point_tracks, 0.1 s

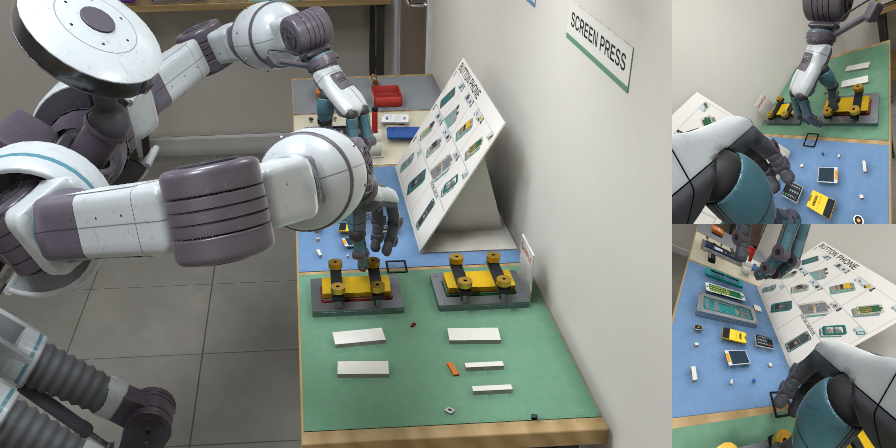R 69 48 1624, 5 87 48, 56 -42 71, 42, tips 20 21 155, 34 83 155, 9 83 154. L 14 -143 1784, 1 89 45, -73 -30 61, 30, tips 22 -33 153, 34 -83 155, 9 -83 154. Camera 838, -2 -89 -45
0: (370.9, 190.7, 1.566)
1: (363.6, 257.1, 1.602)
2: (381.7, 242.0, 1.646)
3: (0.020, 0.021, 0.155)
4: (0.034, 0.083, 0.155)
5: (0.009, 0.083, 0.154)
10: (341.7, 94.2, 1.729)
11: (332.8, 148.5, 1.799)
12: (351.3, 154.8, 1.768)
13: (0.022, -0.033, 0.153)
14: (0.034, -0.083, 0.155)
15: (0.009, -0.083, 0.154)

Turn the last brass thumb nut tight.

0: (374.2, 187.9, 1.576)
1: (369.0, 252.0, 1.618)
2: (382.6, 240.7, 1.651)
3: (0.026, 0.032, 0.154)
5: (0.009, 0.084, 0.154)
10: (341.8, 94.2, 1.730)
11: (332.9, 148.4, 1.800)
12: (351.4, 154.8, 1.769)
14: (0.034, -0.084, 0.154)
15: (0.009, -0.083, 0.155)
